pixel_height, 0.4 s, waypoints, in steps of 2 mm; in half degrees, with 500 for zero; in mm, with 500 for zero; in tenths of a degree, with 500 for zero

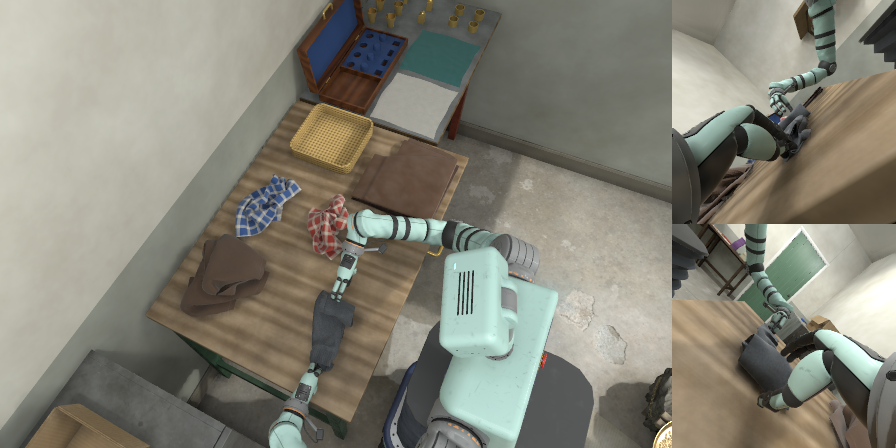R -48 1298 529, -19 90 -39, -40 -43 -81, 60, tips 13 3 104, 17 76 105, 3 76 105. L -117 1337 315, 22 75 63, -24 67 -71, 0, tips 11 -47 100, 18 -39 104, 2 -39 104. Base. Camera 2148, -4 86 50, 100 5 0

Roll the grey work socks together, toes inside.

R339298417485501508499t500500500 L317369405500500500500t506480486i498518490m502508495 B500500500
